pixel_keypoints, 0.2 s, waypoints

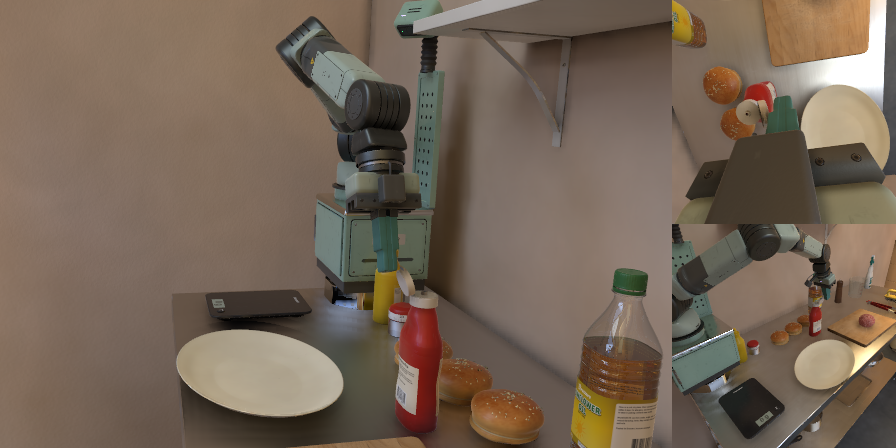R 70 54 860, 5 99 -15, -96 1 -28, 0. Camera 450, 4 -98 -18

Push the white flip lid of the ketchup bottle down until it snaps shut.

R554435505566560504553561504
